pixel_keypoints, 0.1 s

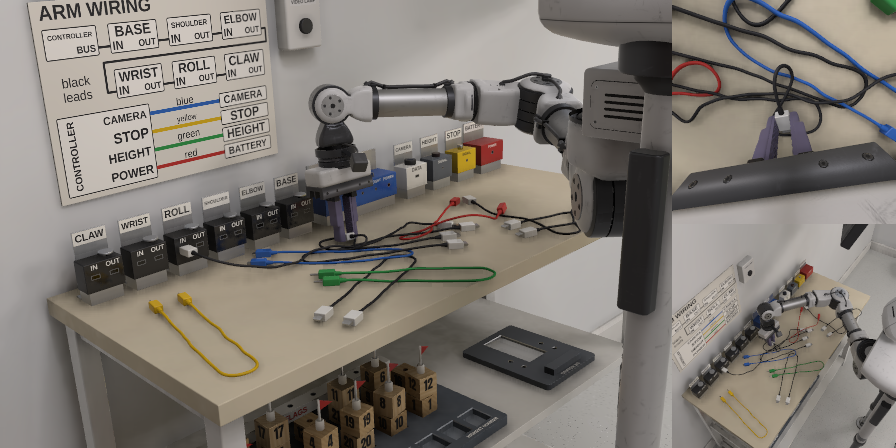R 17 15 1376, 12 96 23, -77 24 -59, 17. Base. Camera 460, -6 -95 -31

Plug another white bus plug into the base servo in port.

R499399496512498493504503501 B500500500
